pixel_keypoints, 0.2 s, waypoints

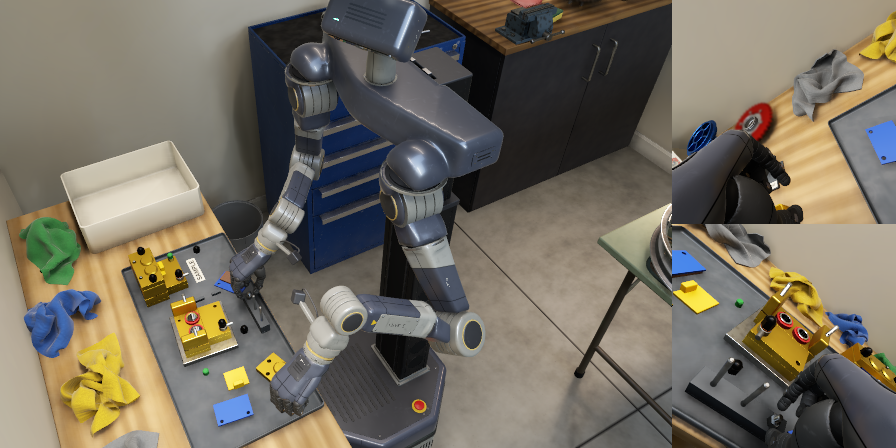R -222 175 1553, -6 73 68, -87 29 -39, 11, tips 15 28 125, 15 64 125, 6 44 74, -10 40 66, -22 39 59. L -85 341 1181, 0 71 70, 78 -44 45, 12, tips 15 -28 124, 15 -66 126, 6 -43 74, -10 -40 66, -22 -39 60. Base. Camera 1272, 0 -71 -71

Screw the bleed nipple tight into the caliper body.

R410554502420599503406606501t500500500i500501500m500500500r500500500l500500500 L452711500461756499450767501t500501500i500500500m500500500r500500500l500500500
